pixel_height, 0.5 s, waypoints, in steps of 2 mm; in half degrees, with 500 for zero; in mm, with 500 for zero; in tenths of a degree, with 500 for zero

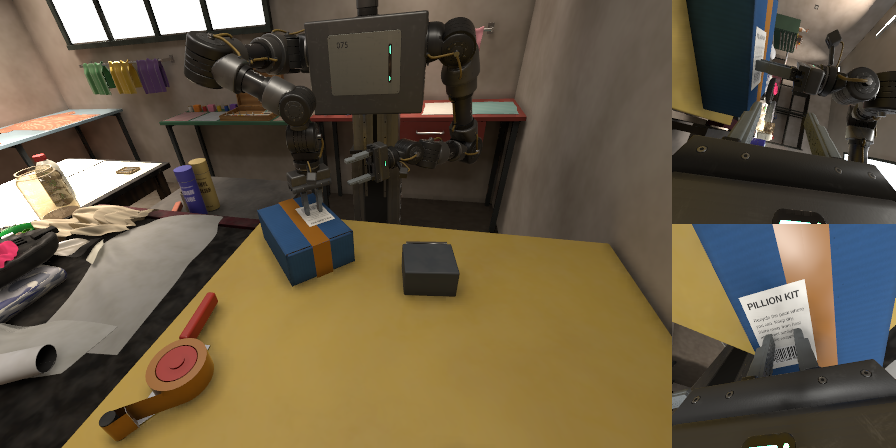R -102 449 777, 0 100 0, -91 0 -42, 28. L 12 383 870, -90 7 -42, -7 -100 -3, 60. Base. Camera 1366, -4 54 84, 100 8 0

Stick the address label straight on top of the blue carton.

R310204463500500500500 L349171491500500500500 B500500500
